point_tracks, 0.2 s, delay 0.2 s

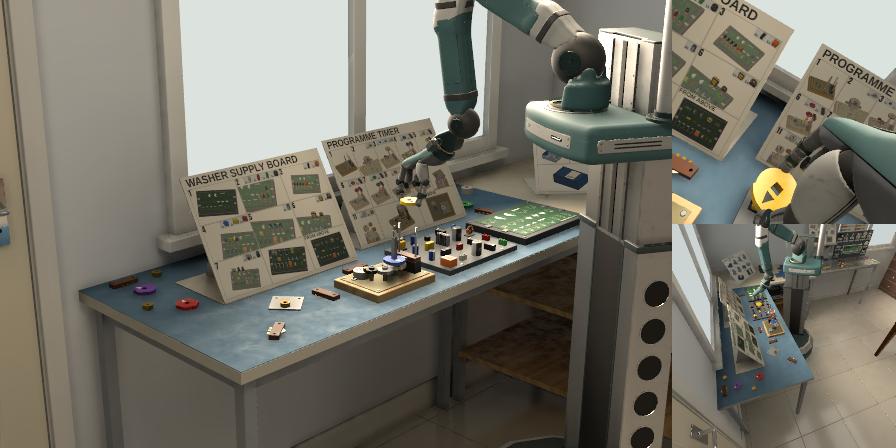R 181 -63 2434, -17 97 15, -63 -23 74, 29, tips 15 16 124, 15 75 125, 6 45 63. Base. Camera 1625, -1 -95 -31
0: (417.9, 149.3, 2.415)
1: (415.6, 199.5, 2.416)
2: (402.1, 195.3, 2.452)
3: (0.015, 0.016, 0.124)
4: (0.015, 0.075, 0.125)
5: (0.006, 0.045, 0.063)
base: (0.000, 0.000, 0.000)

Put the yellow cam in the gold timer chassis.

0: (401.3, 153.9, 2.309)
1: (401.0, 205.8, 2.313)
2: (388.8, 203.7, 2.330)
3: (0.016, 0.027, 0.123)
4: (0.016, 0.066, 0.125)
5: (0.006, 0.045, 0.062)
